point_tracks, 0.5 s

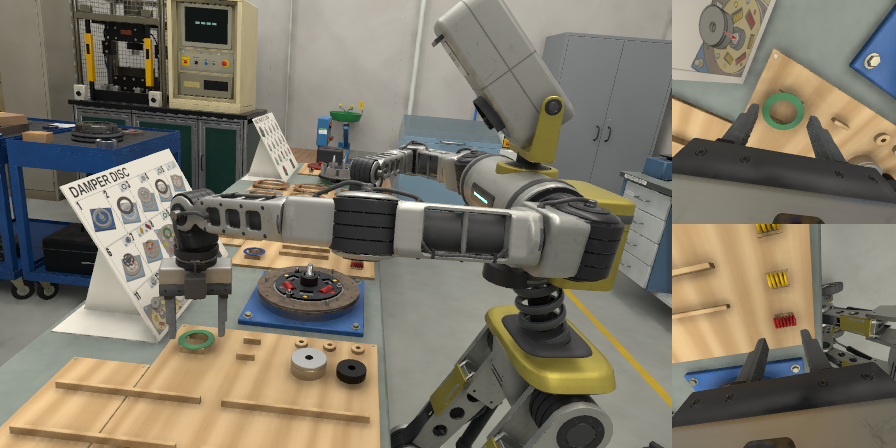R 51 74 1157, -8 95 30, 100 8 2, 46. L -234 177 791, -8 95 30, 97 1 23, 68. Base. Camera 457, 8 -95 -30
0: (360.4, 206.1, 1.121)
1: (342.2, 251.9, 1.157)
2: (368.9, 254.0, 1.158)
10: (195.6, 261.9, 0.755)
11: (223.1, 326.8, 0.801)
12: (168.8, 329.1, 0.781)
base: (0.000, 0.000, 0.000)

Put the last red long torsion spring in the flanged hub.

0: (361.4, 207.2, 1.135)
1: (343.8, 251.9, 1.174)
2: (370.1, 254.8, 1.169)
10: (195.6, 262.0, 0.755)
11: (223.3, 326.8, 0.801)
12: (168.7, 329.2, 0.781)
